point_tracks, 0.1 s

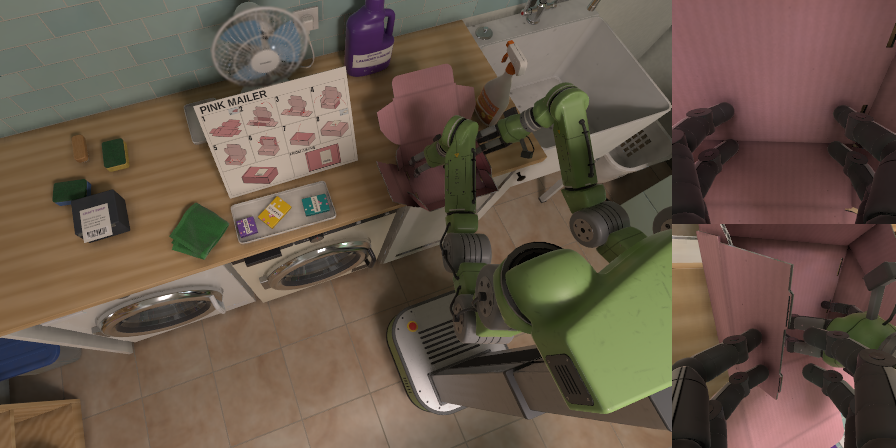R 416 -226 1156, -53 26 81, -79 19 -58, 35, tips 18 -26 147, 18 25 147, -18 25 146, -18 -22 146. L 296 -187 1262, -8 17 98, -95 29 -13, 85, tips 18 50 147, 18 -51 146, -18 -50 147, -18 50 147. Base. Camera 2021, 2 -36 -93
0: (515.4, 126.6, 1.059)
1: (483.7, 144.7, 1.172)
2: (472.8, 146.0, 1.140)
3: (0.018, -0.026, 0.147)
4: (0.018, 0.025, 0.147)
5: (-0.018, 0.025, 0.146)
6: (-0.018, -0.022, 0.146)
10: (441.4, 150.7, 1.144)
11: (413.2, 168.4, 1.255)
12: (443.5, 159.6, 1.268)
13: (0.018, 0.050, 0.147)
14: (0.018, -0.051, 0.146)
15: (-0.018, -0.050, 0.147)
16: (-0.018, 0.050, 0.147)
base: (0.000, 0.000, 0.000)

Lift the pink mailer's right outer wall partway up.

0: (527.4, 123.6, 1.071)
1: (493.6, 142.0, 1.181)
2: (484.0, 143.0, 1.149)
3: (0.019, -0.023, 0.146)
6: (-0.018, -0.024, 0.146)
10: (440.9, 152.5, 1.150)
11: (410.7, 170.5, 1.260)
12: (444.5, 160.8, 1.276)
13: (0.018, 0.053, 0.147)
14: (0.018, -0.060, 0.147)
15: (-0.018, -0.051, 0.147)
16: (-0.018, 0.051, 0.147)
